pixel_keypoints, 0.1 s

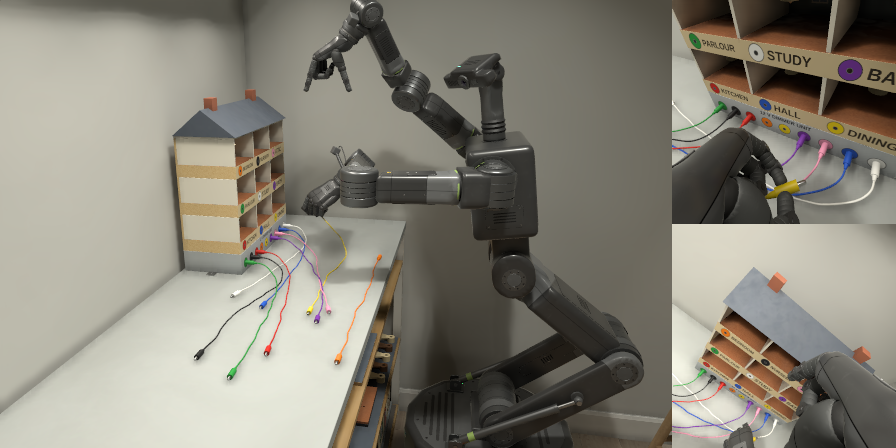R -24 -370 1543, 1 96 30, -98 -5 19, 72, tips 15 -12 123, 15 106 124, 6 44 74, -10 40 66, -21 39 60. L -68 -32 1788, -23 68 70, 83 -24 50, 0, tips 18 -36 106, 19 -56 108, 7 -45 63, -10 -43 55, -22 -42 51. Base. Camera 602, -1 -95 -30

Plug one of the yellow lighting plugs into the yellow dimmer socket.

R490226500t500500500i500500500m500500500r500500500l500500500 L476448493468488492462493486t501488494i502512493m500499499r500499500l500499499 B500500500
